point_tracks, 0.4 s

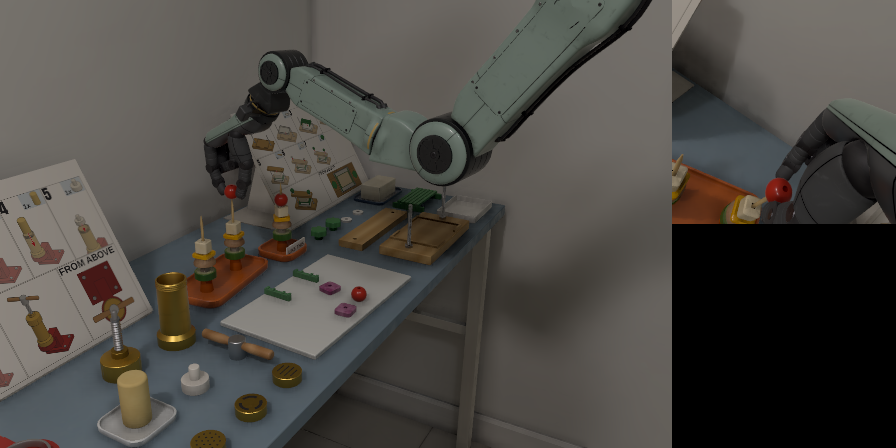R -204 -70 1264, 0 93 36, -84 -20 51, 13, tips 19 32 148, 21 75 150, 8 54 76, -13 51 68. Camera 577, 0 -93 -36
0: (225.8, 125.8, 1.220)
1: (236.1, 188.4, 1.255)
2: (223.2, 185.5, 1.272)
3: (0.019, 0.032, 0.148)
4: (0.021, 0.075, 0.150)
5: (0.008, 0.054, 0.076)
6: (-0.013, 0.051, 0.068)

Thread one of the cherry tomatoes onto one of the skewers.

0: (225.7, 129.0, 1.226)
1: (233.3, 190.6, 1.264)
2: (225.6, 188.8, 1.275)
3: (0.021, 0.040, 0.146)
4: (0.022, 0.068, 0.148)
5: (0.008, 0.054, 0.075)
6: (-0.013, 0.050, 0.069)
